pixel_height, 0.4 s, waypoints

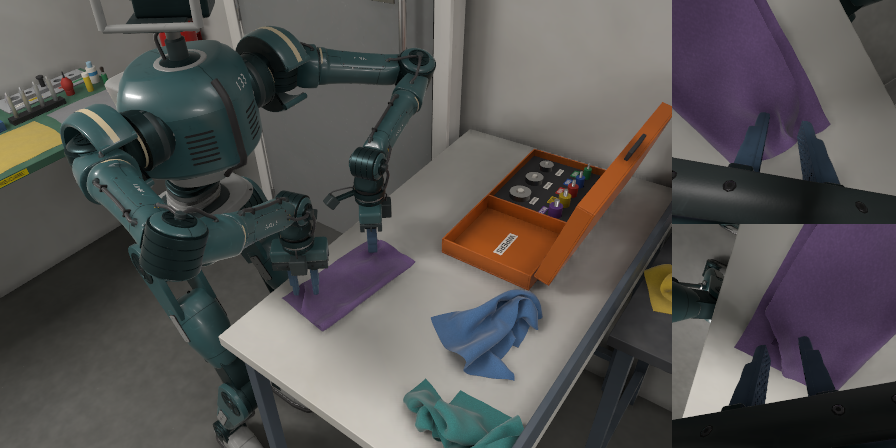R -139 844 858, 0 100 0, 100 0 -3, 30. L 7 843 992, 0 100 0, 3 0 100, 30. Base. Camera 879, -6 62 78, 100 9 0

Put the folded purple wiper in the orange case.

R300287036500500500521 L371237037500500500521 B500500500
